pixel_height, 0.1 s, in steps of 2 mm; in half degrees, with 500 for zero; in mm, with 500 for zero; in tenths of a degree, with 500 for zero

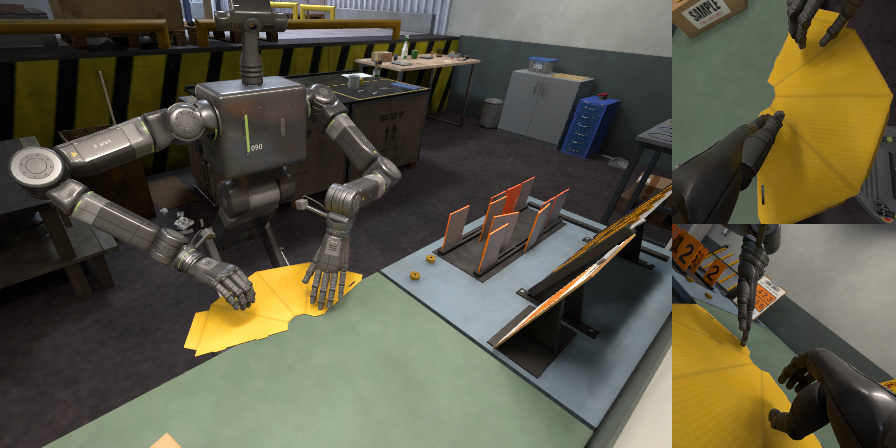R -203 624 644, 50 83 -25, 76 -56 -34, 36, tips 15 21 124, 21 72 125, 4 72 125, -12 73 122, -27 75 109. L -3 629 768, 1 91 42, 22 -41 88, 29, tips 55 -104 74, 27 -143 97, 4 -152 104, -18 -145 97, -39 -121 88. Base. Camera 1487, 2 53 85, 100 -3 0

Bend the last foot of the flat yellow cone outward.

R230308431502493502500t500500500m500501500r500500500l500500500 L327273422512500499485t500500500i500500500m498519516r500500500l499498497 B500500500
